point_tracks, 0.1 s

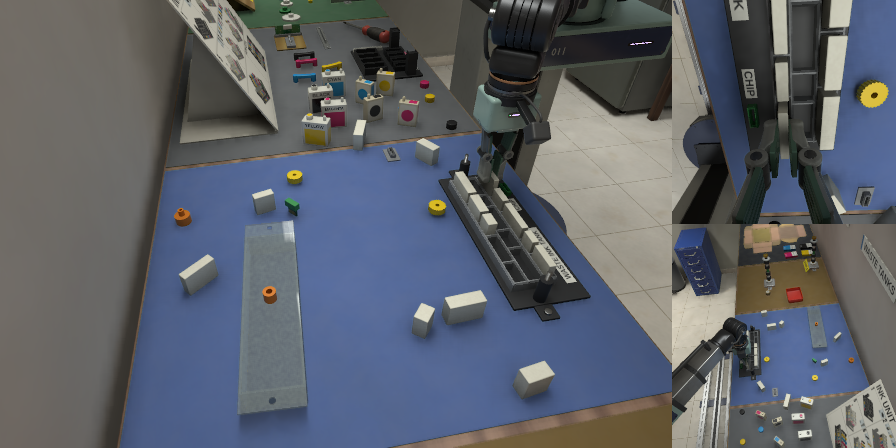R 242 -84 730, 2 75 66, -98 13 -12, 7. Base. Camera 480, -2 -75 -66
0: (506.7, 98.3, 0.650)
1: (498.0, 168.1, 0.732)
2: (481.5, 170.3, 0.728)
base: (0.000, 0.000, 0.000)

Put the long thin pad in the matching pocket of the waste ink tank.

0: (505.0, 105.5, 0.658)
1: (496.0, 173.9, 0.739)
2: (480.8, 175.9, 0.736)
